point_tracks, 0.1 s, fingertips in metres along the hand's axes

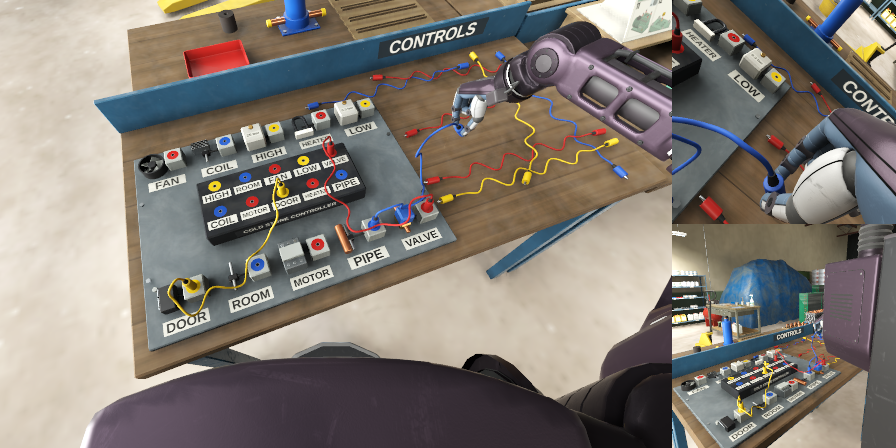R 241 -187 591, -2 58 81, -41 -75 52, 4, tips 12 28 104, 13 51 105, 5 38 53, -9 36 47, -18 35 43. Base. Head 0 62. Camera 607, 0 -47 -88
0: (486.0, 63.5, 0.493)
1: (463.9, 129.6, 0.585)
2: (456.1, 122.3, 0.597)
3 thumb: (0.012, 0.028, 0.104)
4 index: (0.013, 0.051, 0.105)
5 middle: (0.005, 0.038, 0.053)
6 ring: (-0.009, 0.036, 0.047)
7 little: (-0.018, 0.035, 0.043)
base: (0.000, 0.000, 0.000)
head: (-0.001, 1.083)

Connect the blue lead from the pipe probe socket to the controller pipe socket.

0: (456.8, 63.9, 0.502)
1: (427.9, 131.0, 0.583)
2: (421.4, 125.2, 0.593)
3 thumb: (0.013, 0.040, 0.100)
4 index: (0.015, 0.038, 0.101)
head: (0.002, 1.082)
